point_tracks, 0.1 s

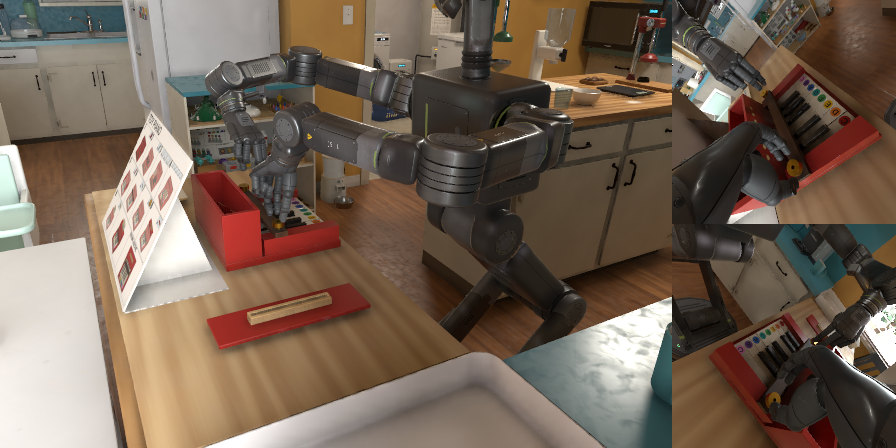R -211 -134 1291, -12 91 39, 68 36 -64, 34, tips 15 22 124, 23 71 125, 6 71 125, -10 40 66, -21 39 60. L -120 -26 1101, -9 95 29, 46 30 -84, 34, tips 15 -23 124, 23 -72 125, 6 -71 126, -10 -40 66, -22 -39 60. Base. Camera 1416, 1 -91 -42
0: (251.5, 119.5, 1.245)
1: (242.4, 164.9, 1.309)
2: (255.1, 171.4, 1.274)
3: (0.015, 0.022, 0.124)
4: (0.023, 0.071, 0.125)
5: (0.006, 0.071, 0.125)
6: (-0.010, 0.040, 0.066)
7: (-0.021, 0.039, 0.060)
10: (281.1, 153.6, 1.067)
11: (282.4, 214.3, 1.079)
12: (272.9, 207.2, 1.124)
13: (0.015, -0.023, 0.124)
14: (0.023, -0.072, 0.125)
15: (0.006, -0.071, 0.126)
16: (-0.010, -0.040, 0.066)
17: (-0.022, -0.039, 0.060)
base: (0.000, 0.000, 0.000)

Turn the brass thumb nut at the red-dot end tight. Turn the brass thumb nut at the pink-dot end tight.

0: (250.7, 119.9, 1.248)
1: (239.0, 166.2, 1.303)
2: (256.2, 171.5, 1.279)
4: (0.024, 0.072, 0.125)
5: (0.005, 0.072, 0.125)
7: (-0.022, 0.039, 0.060)
10: (281.0, 153.7, 1.067)
11: (282.3, 214.4, 1.079)
12: (272.8, 207.2, 1.124)
13: (0.016, -0.023, 0.125)
17: (-0.021, -0.039, 0.060)
